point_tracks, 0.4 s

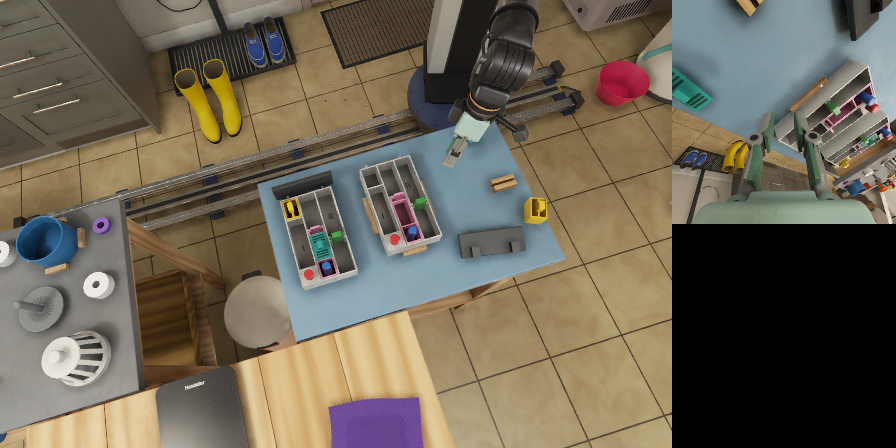R 254 -151 873, -16 52 84, -38 75 -54, 26. Base. Camera 882, -7 -34 -94
0: (475.9, 112.9, 0.773)
1: (453.0, 147.3, 0.886)
2: (448.3, 161.1, 0.861)
base: (0.000, 0.000, 0.000)

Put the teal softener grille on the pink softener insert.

0: (511.9, 99.4, 0.801)
1: (469.9, 126.5, 0.910)
2: (469.8, 141.4, 0.886)
